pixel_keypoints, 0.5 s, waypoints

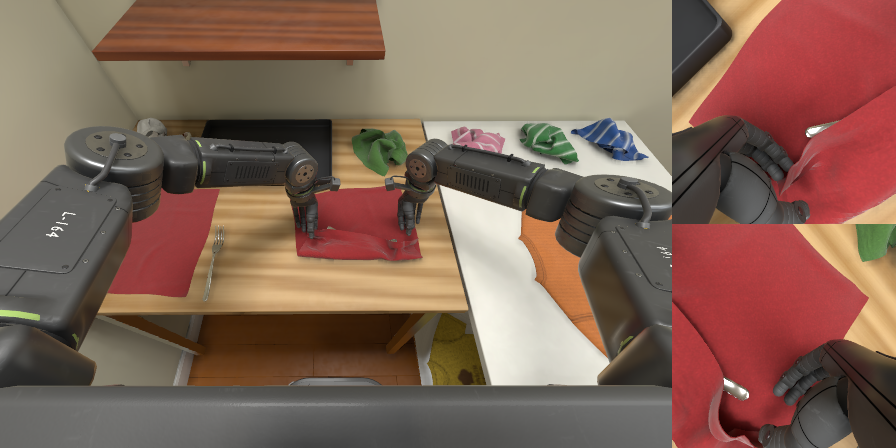R 176 11 723, 4 95 30, -4 -30 95, 27, tips 12 20 104, 18 59 105, 3 59 105, -11 60 102, -23 61 92. L -59 18 717, 5 95 30, 0 30 -95, 28, tips 12 -19 104, 17 -59 105, 3 -59 105, -11 -60 103, -23 -62 92. Base. Head 0 57. Camera 1502, 0 -54 -84

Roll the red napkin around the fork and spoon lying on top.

R574415473574494476568482491t500494500i500506500m500505500r500506500l500506500 L470416475473496478475484494t500506500i500494500m500494500r500494500l500493500 B500500500
